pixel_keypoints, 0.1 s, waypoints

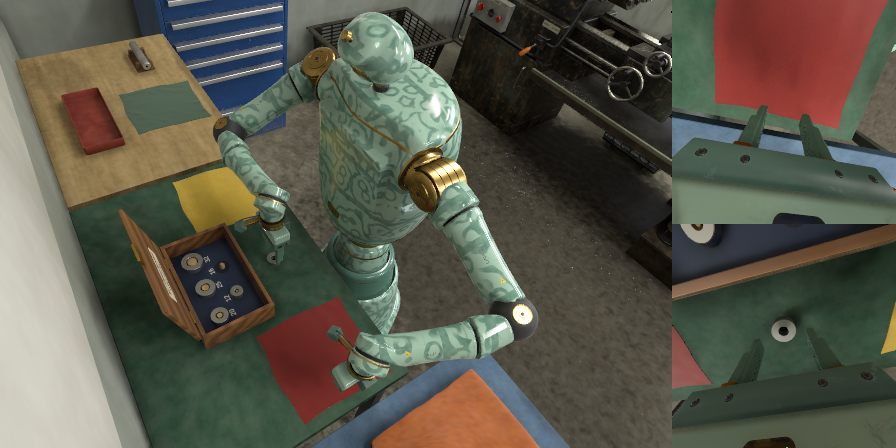R -178 72 1246, -9 63 77, -54 -68 49, 60. L 29 353 1013, -20 50 84, 84 -36 41, 45. Base. Camera 1077, 10 -63 -77

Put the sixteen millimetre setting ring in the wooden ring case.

R436500508443554507430526507 L524708500523715500500737500 B500500500
